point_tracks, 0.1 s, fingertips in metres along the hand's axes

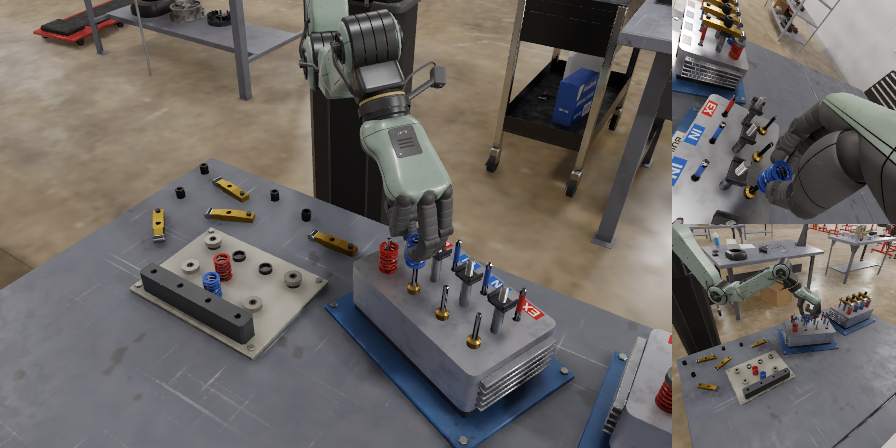R 108 20 801, 2 82 58, 34 53 -77, 18, tips 20 37 148, 31 75 150, 8 74 150, -13 51 67. Base. Camera 703, -1 -79 -61
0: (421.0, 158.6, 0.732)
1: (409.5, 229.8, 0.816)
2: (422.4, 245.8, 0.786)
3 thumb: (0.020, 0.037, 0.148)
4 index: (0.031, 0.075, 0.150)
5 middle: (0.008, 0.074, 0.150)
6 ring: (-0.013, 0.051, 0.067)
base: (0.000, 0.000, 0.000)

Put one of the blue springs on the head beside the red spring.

0: (420.0, 170.6, 0.742)
1: (411.1, 242.7, 0.820)
2: (418.8, 252.6, 0.802)
3 thumb: (0.021, 0.050, 0.145)
4 index: (0.030, 0.069, 0.148)
5 middle: (0.008, 0.067, 0.147)
